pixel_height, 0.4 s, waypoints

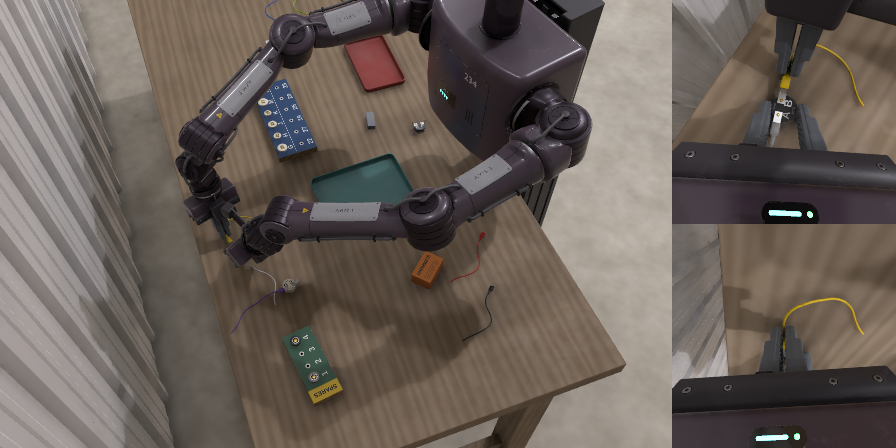R -316 1352 911, 14 97 -21, 80 2 60, 3. L -278 1361 871, -41 83 39, 69 1 72, 28. Base. Camera 1380, -4 82 56, 100 4 0

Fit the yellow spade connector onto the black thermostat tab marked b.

R226235026499496498497 L238245016501501501472 B500500500
